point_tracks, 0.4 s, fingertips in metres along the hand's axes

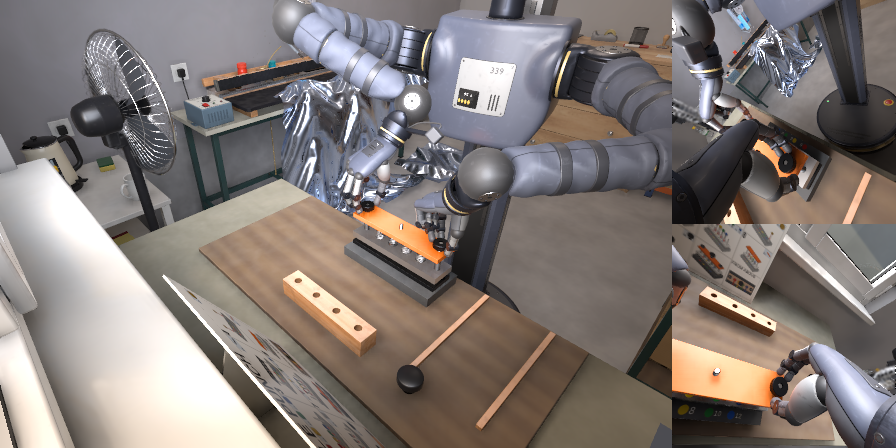R 68 -45 873, 1 82 58, -90 26 -36, 32, tips 14 23 124, 24 72 126, 6 69 125, -10 43 56, -22 42 51. L 198 34 757, 2 83 56, 25 54 -80, 33, tips 16 -22 124, 24 -69 125, 6 -71 126, -10 -43 56, -22 -42 51. Base. Camera 596, -1 -82 -57
0: (368.8, 150.5, 0.804)
1: (377.1, 199.0, 0.882)
2: (356.0, 204.9, 0.863)
3 thumb: (0.014, 0.023, 0.124)
4 index: (0.024, 0.072, 0.126)
5 middle: (0.006, 0.069, 0.125)
6 ring: (-0.010, 0.043, 0.056)
7 little: (-0.022, 0.042, 0.051)
10: (450.5, 184.5, 0.689)
11: (447.9, 249.5, 0.735)
12: (435.0, 233.1, 0.778)
13 thumb: (0.016, -0.022, 0.124)
14 index: (0.024, -0.069, 0.125)
15 middle: (0.006, -0.071, 0.126)
16 ring: (-0.010, -0.043, 0.056)
17 little: (-0.022, -0.042, 0.051)
base: (0.000, 0.000, 0.000)

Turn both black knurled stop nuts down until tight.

0: (368.2, 149.8, 0.803)
1: (369.2, 195.4, 0.893)
2: (363.2, 208.1, 0.850)
3 thumb: (0.015, 0.023, 0.124)
4 index: (0.024, 0.071, 0.125)
5 middle: (0.006, 0.071, 0.125)
6 ring: (-0.010, 0.041, 0.063)
7 little: (-0.021, 0.040, 0.057)
10: (450.5, 183.8, 0.690)
11: (455.4, 244.3, 0.747)
12: (427.3, 236.2, 0.769)
14 index: (0.024, -0.071, 0.125)
16 ring: (-0.010, -0.042, 0.063)
17 little: (-0.021, -0.039, 0.057)
